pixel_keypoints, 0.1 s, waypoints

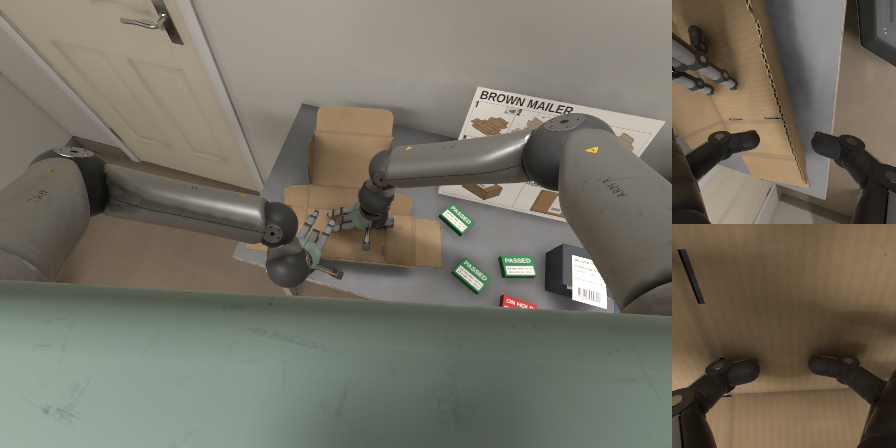R 84 6 896, -1 29 96, -100 -7 1, 39, tips 0 -29 128, 23 103 129, 0 27 130, -23 103 129. L -71 79 779, 5 3 100, -42 91 -1, 42, tips 0 32 132, 23 -102 130, 0 -28 131, -23 -103 129. Base. Head 3 66. Camera 821, 0 -41 -91

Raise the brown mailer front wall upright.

R538485483545506485520504485t500495504i500499500m500507504r500500501 L430524483433548477450525486t500498497i500498498m500500500r500500500 B500500500 E499499
